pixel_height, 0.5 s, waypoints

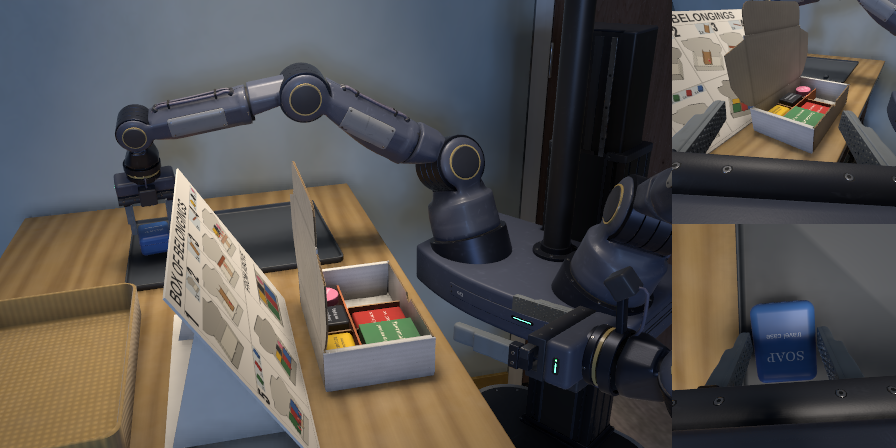R -395 515 1217, -7 97 24, 94 -1 33, 63. L 168 413 654, -69 7 72, 72 13 68, 110. Base. Camera 586, -2 40 92, 100 4 0

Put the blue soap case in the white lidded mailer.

R229200135497458485490 L495318173500500500500 B500500500
